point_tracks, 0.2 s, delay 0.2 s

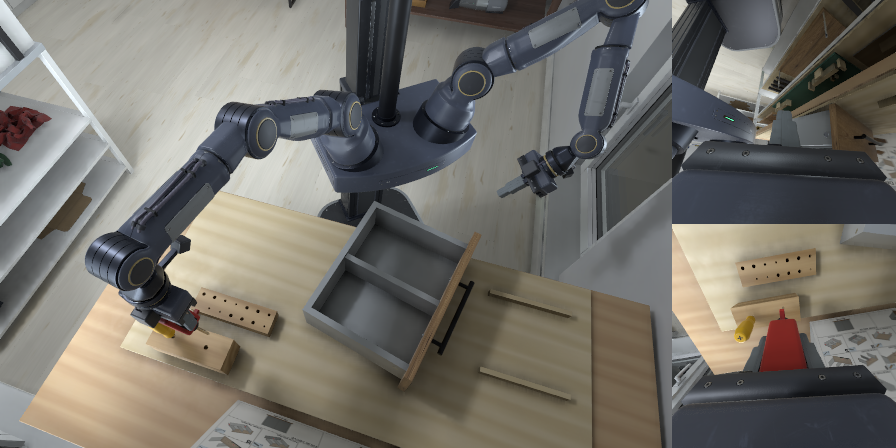R -296 179 741, 4 56 82, 93 29 -24, 42. L 454 -85 1065, -65 46 60, 13 85 -51, 0. Base. Camera 988, -2 -51 -86
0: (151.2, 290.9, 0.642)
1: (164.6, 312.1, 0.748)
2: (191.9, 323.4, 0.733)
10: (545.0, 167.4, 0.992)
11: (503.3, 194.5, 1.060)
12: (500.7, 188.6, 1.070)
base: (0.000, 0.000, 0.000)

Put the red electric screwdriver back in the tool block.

0: (156.6, 296.4, 0.654)
1: (166.2, 321.3, 0.754)
2: (190.0, 329.5, 0.745)
10: (545.0, 167.4, 0.992)
11: (503.2, 194.6, 1.060)
12: (500.7, 188.6, 1.070)
base: (0.000, 0.000, 0.001)
